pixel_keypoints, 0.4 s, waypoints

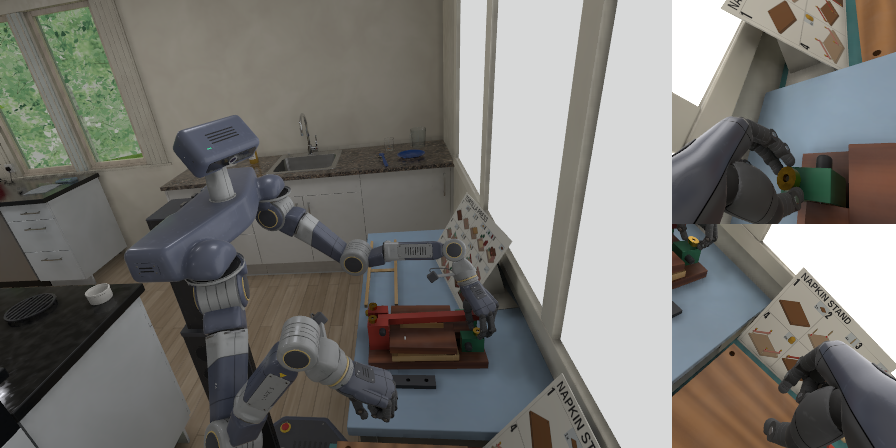R 78 361 723, 13 89 43, 99 -13 -2, 18, tips 15 24 125, 16 69 125, 7 44 74, -10 40 66, -22 39 59. L 404 303 1077, 13 89 43, -41 -34 85, 23, tips 18 -30 124, 24 -68 125, 6 -67 125, -10 -40 62, -21 -40 56. Base. Camera 887, -13 -89 -43

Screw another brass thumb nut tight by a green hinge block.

R533709500530779500547775500t500499500i500500500m500500500r500500500l500500500 L640606500633654490645658510t500499500i500501500m500501500r500500499l500500500 B500500500
